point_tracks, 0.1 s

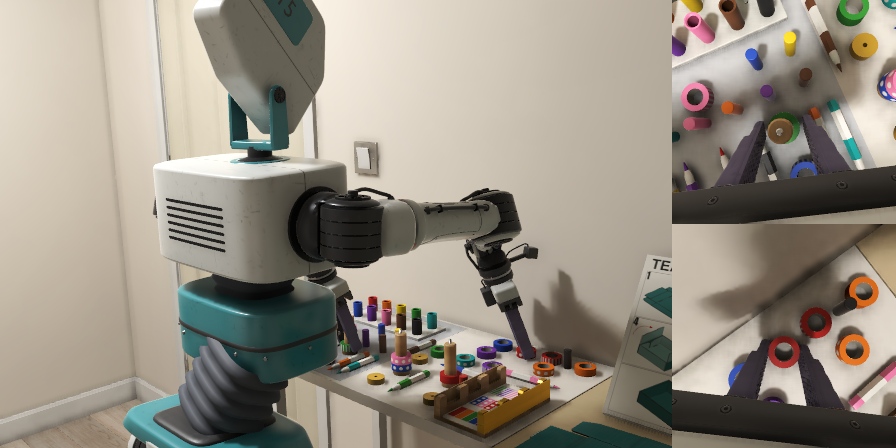R 410 269 1618, 38 91 17, -5 21 -98, 40. L 29 262 1677, 34 88 34, 46 16 -87, 52. Base. Camera 618, -4 -98 -20
0: (505.7, 297.8, 1.597)
1: (521.8, 342.3, 1.647)
2: (527.4, 352.6, 1.588)
10: (329.8, 294.7, 1.636)
11: (355.8, 344.8, 1.645)
12: (340.5, 335.2, 1.708)
base: (0.000, 0.000, 0.000)

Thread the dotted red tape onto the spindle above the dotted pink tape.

0: (503.4, 289.5, 1.593)
1: (519.8, 334.5, 1.642)
2: (525.1, 344.1, 1.585)
10: (329.3, 285.4, 1.632)
11: (355.5, 335.7, 1.641)
12: (340.2, 326.4, 1.704)
